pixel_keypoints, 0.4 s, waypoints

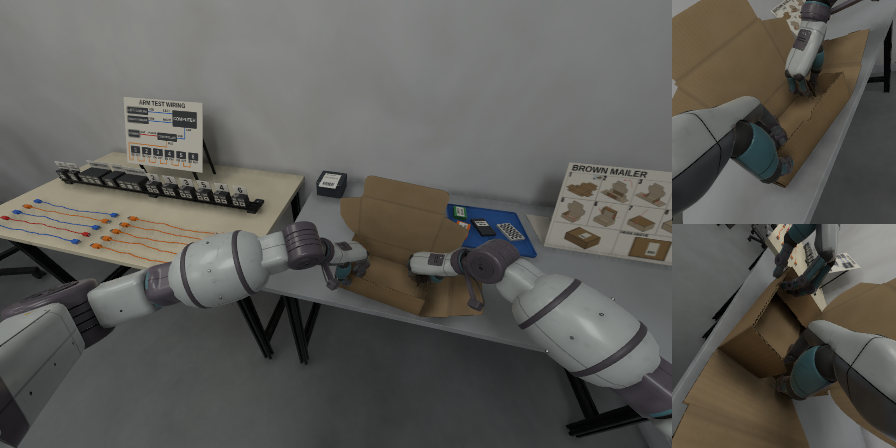R 265 169 760, 14 49 86, -88 -34 33, 0, tips 22 46 153, 29 65 154, 6 64 153. L 48 156 714, 8 70 71, -77 50 -41, 19, tips 23 -42 151, 30 -76 152, 6 -87 153. Base. Camera 655, 0 -75 -66

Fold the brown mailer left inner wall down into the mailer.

R589564515587586510578581514t501517494i500490496m500499499 L513536524506582513518570520t499502501i500494502m499499501 B500500500
